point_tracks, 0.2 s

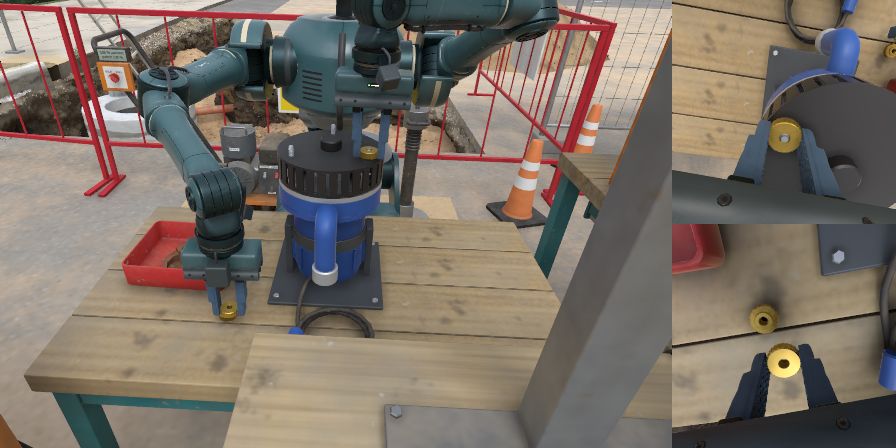R -173 134 696, -4 85 53, 100 2 3, 29. L 53 -119 682, -3 84 54, -99 -9 8, 27. Base. Camera 1260, 3 -85 -53
0: (220.6, 244.9, 0.632)
1: (213.4, 305.1, 0.695)
2: (243.5, 305.7, 0.696)
10: (374.1, 70.5, 0.617)
11: (353.5, 147.2, 0.684)
12: (382.9, 149.3, 0.680)
base: (0.000, 0.000, 0.000)

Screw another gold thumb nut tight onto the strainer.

0: (220.3, 245.2, 0.632)
1: (221.8, 305.5, 0.695)
2: (234.7, 305.8, 0.696)
10: (373.4, 70.5, 0.617)
11: (361.7, 147.1, 0.685)
12: (372.5, 150.2, 0.676)
